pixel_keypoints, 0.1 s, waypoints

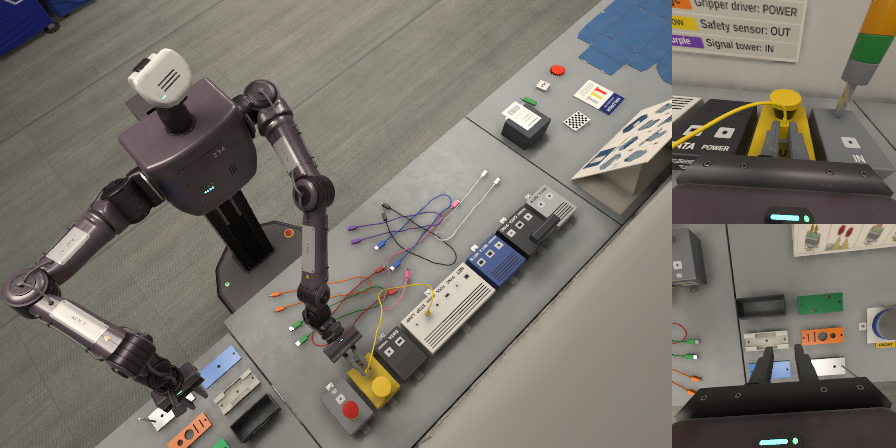R -357 450 1195, 26 60 76, -74 63 -24, 30. L 83 415 1327, 67 73 -12, -74 63 -24, 12. Base. Camera 1438, -10 -46 -88

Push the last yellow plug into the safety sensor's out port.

R338737500370750500354771500 L501668501526720504531712502 B501500500
